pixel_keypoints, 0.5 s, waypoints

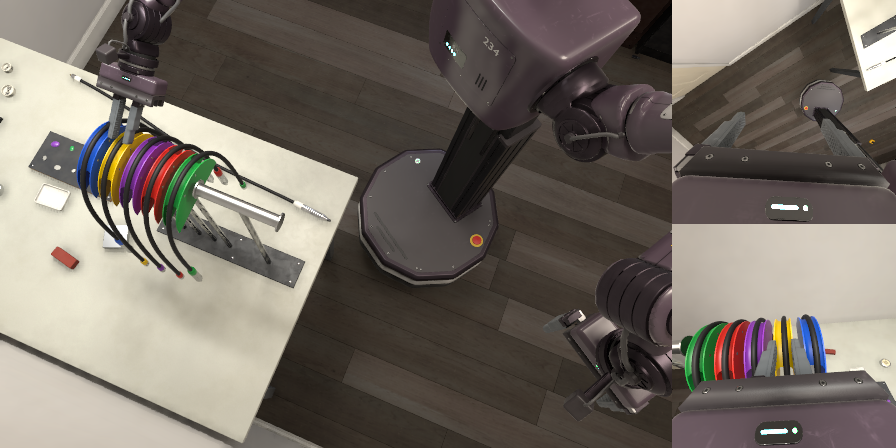R -401 -167 1034, -32 90 28, -93 -36 10, 20. L 344 196 784, 0 28 96, -54 -81 24, 110. Base. Camera 2220, 0 -28 -96

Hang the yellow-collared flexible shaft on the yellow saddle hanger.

R301257488307363486268341490 L782699500711647500770765500 B500500500
